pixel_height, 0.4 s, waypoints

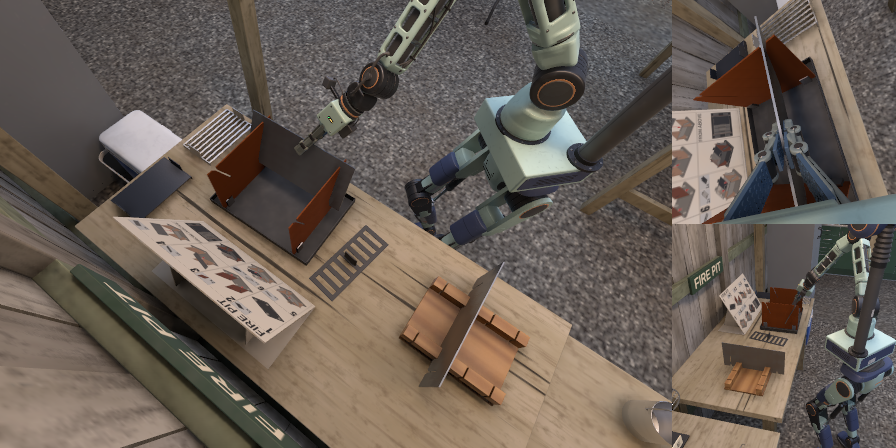R -50 730 587, -62 78 -5, 50 44 75, 2. Base. Camera 906, 5 90 44, 100 -6 0

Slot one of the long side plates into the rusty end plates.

R299154156499500501498 B500500500
